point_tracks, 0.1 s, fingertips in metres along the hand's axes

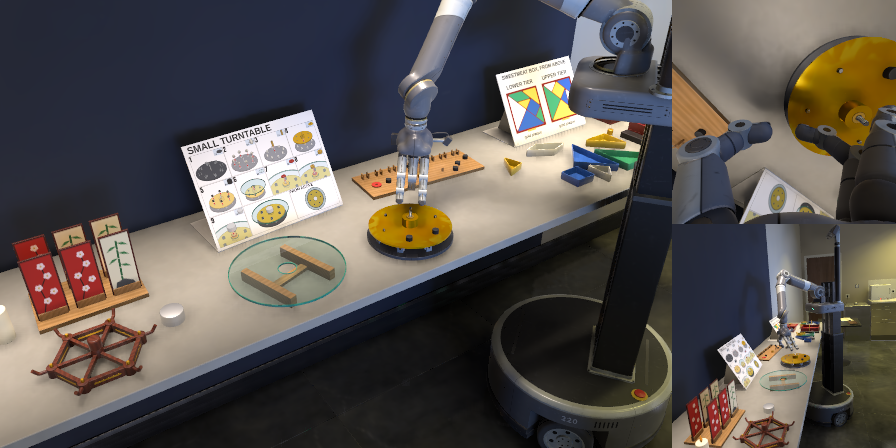R 218 -115 1822, 0 87 50, -13 49 -86, 28, tips 0 -27 157, 30 121 161, 0 24 160, -30 124 158. Base. Camera 972, -4 -85 -53
0: (413.4, 144.2, 1.762)
1: (411.1, 179.4, 1.842)
2: (410.6, 186.6, 1.801)
3 thumb: (0.000, -0.027, 0.157)
4 index: (0.030, 0.121, 0.161)
5 middle: (0.000, 0.024, 0.160)
6 ring: (-0.030, 0.124, 0.158)
base: (0.000, 0.000, 0.000)

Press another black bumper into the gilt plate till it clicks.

0: (405.7, 135.6, 1.814)
1: (403.4, 170.0, 1.895)
2: (401.0, 176.7, 1.855)
3 thumb: (0.000, -0.026, 0.157)
4 index: (0.030, 0.125, 0.157)
6 ring: (-0.030, 0.124, 0.157)
